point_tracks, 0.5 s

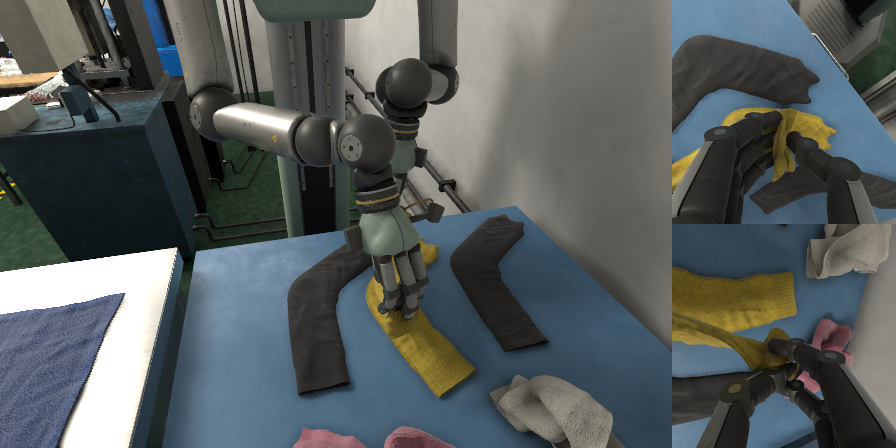R 92 116 507, 22 95 22, 37 13 -92, 0, tips 0 4 141, 23 -7 141, 0 18 150, -23 -8 141. L 107 -36 695, -6 84 53, 58 -41 70, 3, tips 0 11 145, 23 -11 146, 0 -10 147, -23 -8 146. Base. Camera 1378, -2 -78 -62
0: (382.1, 224.4, 0.480)
1: (394.1, 299.5, 0.516)
2: (401.5, 304.1, 0.498)
3: (0.000, 0.004, 0.141)
4: (0.023, -0.007, 0.141)
5: (0.000, 0.018, 0.150)
6: (-0.023, -0.008, 0.141)
10: (397.1, 148.2, 0.631)
11: (390.5, 203.1, 0.703)
12: (385.1, 207.3, 0.687)
13: (0.000, 0.011, 0.145)
14: (0.023, -0.011, 0.146)
15: (0.000, -0.010, 0.147)
16: (-0.023, -0.008, 0.146)
base: (0.000, 0.000, 0.000)

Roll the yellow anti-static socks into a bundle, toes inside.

0: (377.4, 239.4, 0.486)
1: (392.6, 313.0, 0.519)
2: (400.3, 317.4, 0.501)
3: (0.000, 0.018, 0.132)
5: (0.000, -0.007, 0.140)
6: (-0.023, -0.009, 0.140)
10: (393.3, 161.0, 0.630)
11: (387.6, 214.0, 0.704)
12: (383.0, 218.2, 0.690)
13: (0.000, 0.008, 0.144)
15: (0.000, -0.008, 0.146)
16: (-0.023, -0.007, 0.146)
